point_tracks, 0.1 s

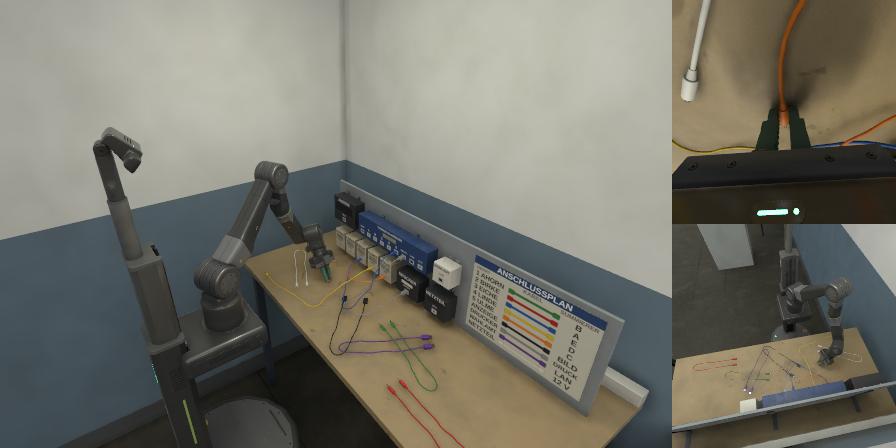R -37 249 1804, 29 94 18, 71 -34 62, 10. Base. Camera 1053, -3 -89 -45
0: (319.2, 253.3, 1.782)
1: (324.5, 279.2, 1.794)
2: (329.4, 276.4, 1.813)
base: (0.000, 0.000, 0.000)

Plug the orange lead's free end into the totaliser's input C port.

0: (319.2, 252.8, 1.780)
1: (325.3, 278.2, 1.796)
2: (328.6, 276.3, 1.809)
